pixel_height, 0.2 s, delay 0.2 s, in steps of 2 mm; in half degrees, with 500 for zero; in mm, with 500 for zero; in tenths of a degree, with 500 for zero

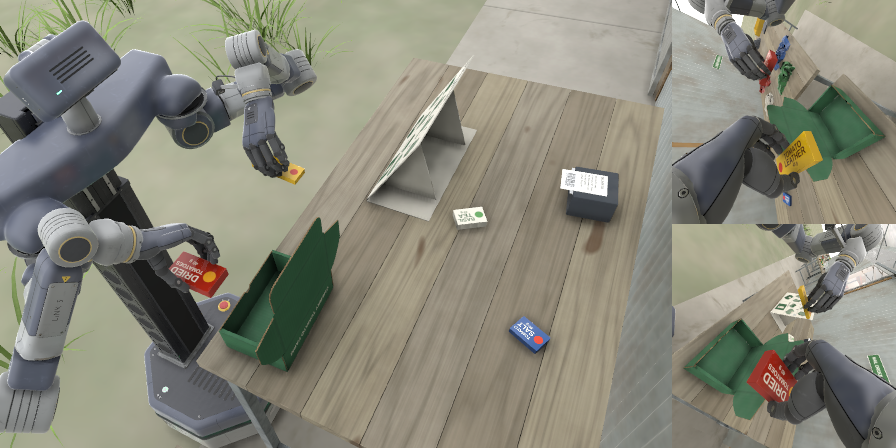R -321 740 534, 38 91 -19, 45 0 90, 52, tips 15 14 125, 21 81 125, 4 81 125, -13 76 121, -28 78 110. L -188 738 802, 42 90 -13, 30 0 95, 37, tips 16 -20 125, 21 -71 125, 4 -71 126, -12 -66 122, -27 -68 109. Base. Camera 1922, -7 76 64, 100 9 0

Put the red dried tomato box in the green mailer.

R194269591500500500485t499513498i499492499m501497500r500498500l500500500 L277162592500500500485t501488498i499508498m500503499r500500500l500500500 B497489502
